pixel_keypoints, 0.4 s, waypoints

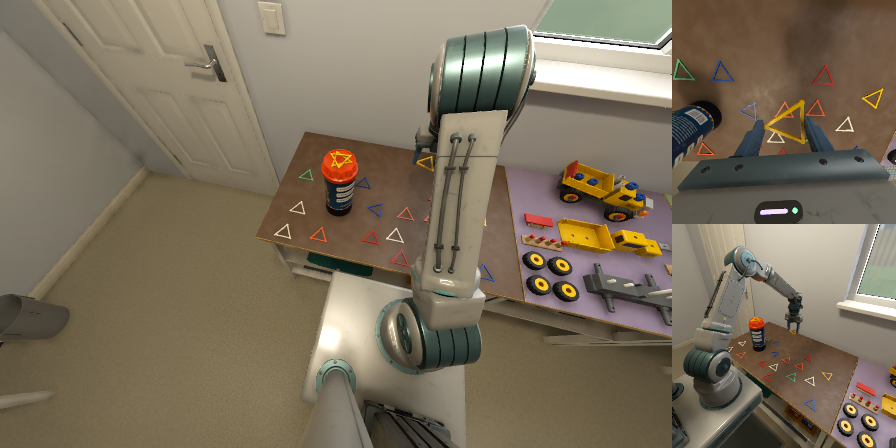R 302 -213 758, 0 48 88, 99 11 -6, 56. Base. Camera 1538, 0 -49 -87

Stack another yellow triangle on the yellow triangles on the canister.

R559339418540389428562391431 B500500500
